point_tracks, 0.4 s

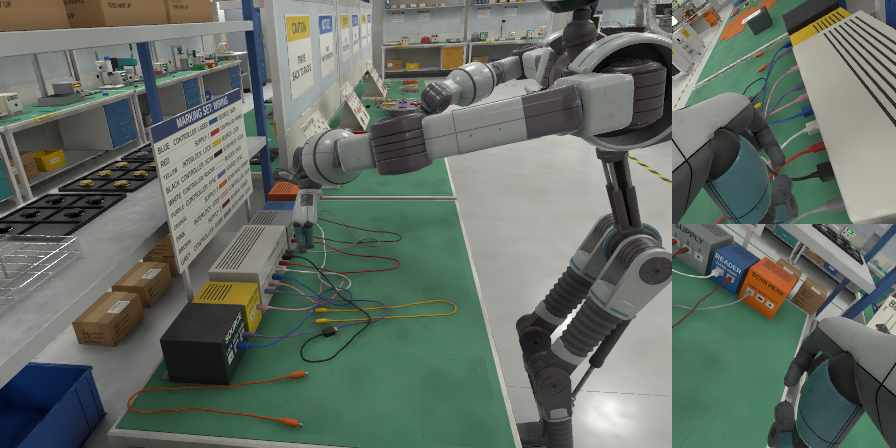R 245 -230 1730, 5 91 40, -99 -1 15, 10, tips 24 37 133, 26 80 136, 8 54 93. L -91 72 1336, 1 91 41, -5 -41 91, 3, tips 24 -41 134, 27 -75 135, 9 -54 91. Base. Camera 675, -5 -91 -40
0: (401.6, 128.0, 1.681)
1: (405.6, 160.4, 1.727)
2: (397.3, 160.5, 1.732)
3: (0.024, 0.037, 0.133)
4: (0.026, 0.080, 0.136)
5: (0.008, 0.054, 0.093)
10: (301.7, 209.2, 1.287)
11: (303.2, 246.4, 1.346)
12: (303.1, 250.1, 1.325)
13: (0.024, -0.041, 0.134)
14: (0.027, -0.075, 0.135)
15: (0.009, -0.054, 0.091)
base: (0.000, 0.000, 0.000)

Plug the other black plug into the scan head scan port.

0: (393.4, 140.0, 1.585)
1: (397.7, 173.7, 1.634)
2: (389.2, 174.4, 1.632)
3: (0.024, 0.036, 0.133)
4: (0.027, 0.081, 0.135)
10: (327.6, 207.8, 1.211)
11: (331.4, 246.9, 1.273)
12: (329.3, 252.0, 1.246)
13: (0.024, -0.037, 0.134)
14: (0.026, -0.079, 0.136)
15: (0.009, -0.054, 0.093)
